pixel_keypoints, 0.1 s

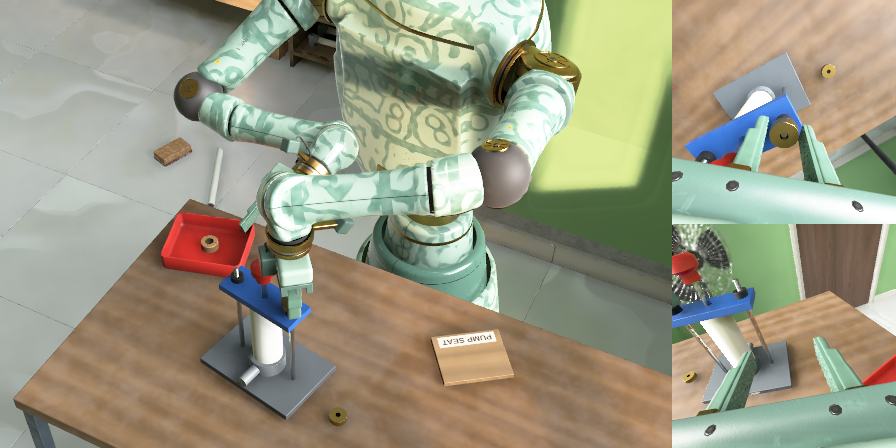R -124 16 1740, -59 74 -32, -79 -44 44, 64. L -68 116 1565, -1 71 70, 20 69 -70, 35. Base. Camera 1394, 1 -71 -70

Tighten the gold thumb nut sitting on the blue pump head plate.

R468435500 L453529500462630501448594499 B500500500
